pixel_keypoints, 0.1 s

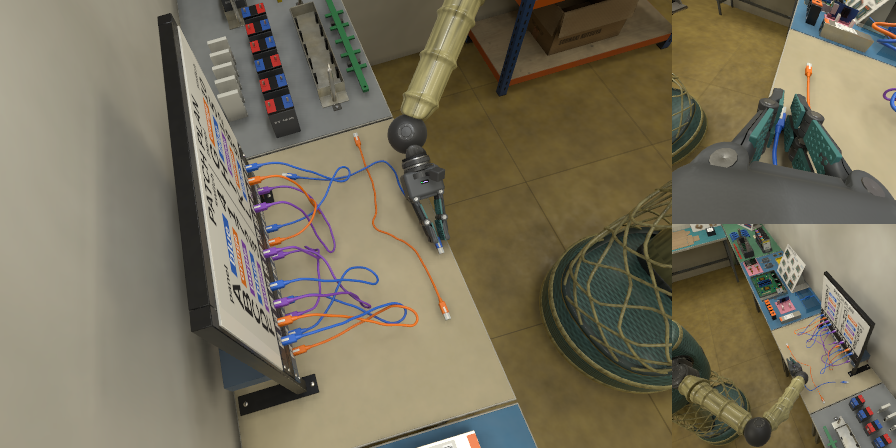R 225 21 978, 29 96 1, -96 29 -1, 13. Base. Camera 1757, -12 -46 -88

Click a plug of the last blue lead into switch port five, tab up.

R585435498604511496596515496 B500500500
